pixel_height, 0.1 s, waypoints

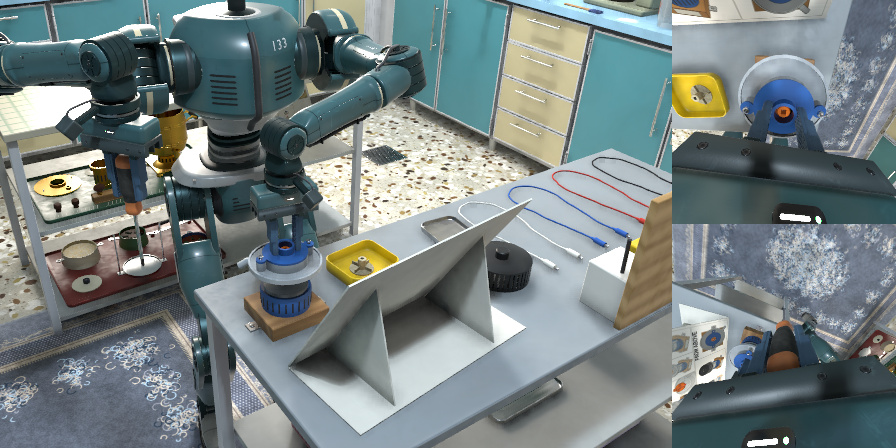R -309 498 920, 0 100 0, -94 0 34, 29. L -77 661 1023, 0 100 -1, -91 0 -41, 32. Base. Camera 822, 1 51 86, 100 -2 0

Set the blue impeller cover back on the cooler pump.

R129188325501500500471 L284244161500498500515 B500500500
